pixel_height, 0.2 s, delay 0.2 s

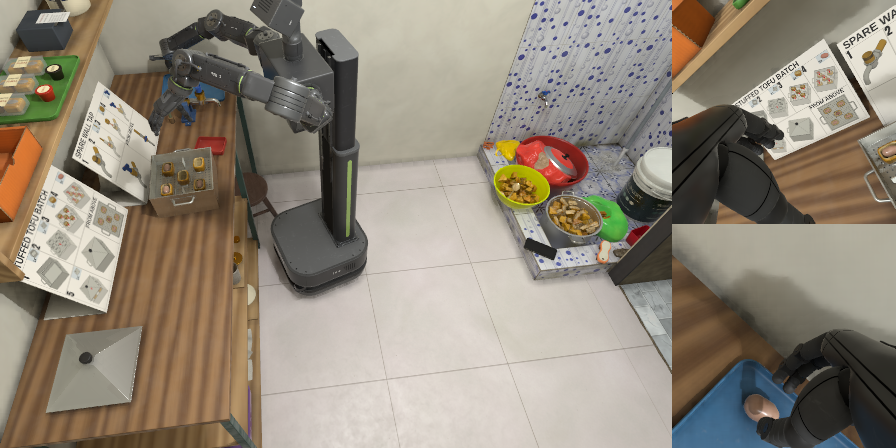R -789 1218 1832, -12 99 -4, -28 0 96, 31, tips 13 18 104, 20 61 105, 5 61 106, -8 34 56, -18 33 50. L -476 829 993, 0 100 0, 91 0 42, 81, tips 13 10 103, 18 -89 104, 3 -90 105, -11 -90 102, -24 -88 86. Base. Camera 1266, 0 80 60, 100 0 0

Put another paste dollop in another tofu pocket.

R172076022501497500501t500500500i500499500m500499500r500500499l500500500 L172123436 B500500500
